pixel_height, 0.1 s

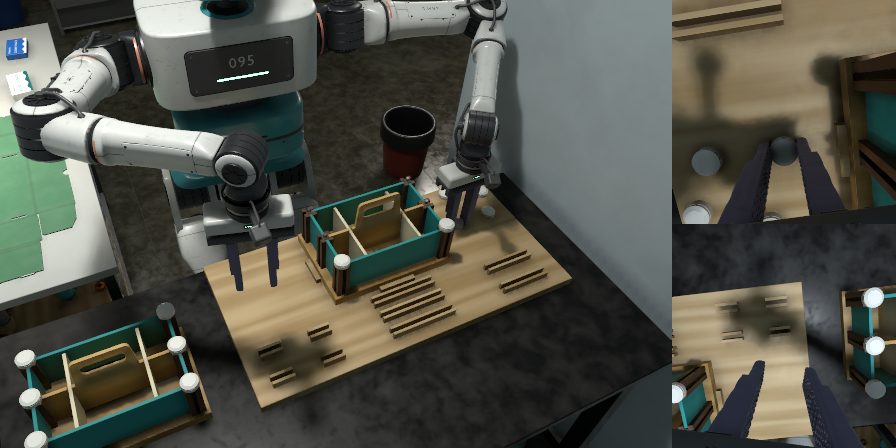R -114 770 609, 0 100 0, -98 0 -18, 44. L 298 951 929, 0 100 0, -90 0 -43, 30. Base. Camera 986, 2 72 69, 100 -2 0

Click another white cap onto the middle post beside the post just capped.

L457218040500500500490 B500500500
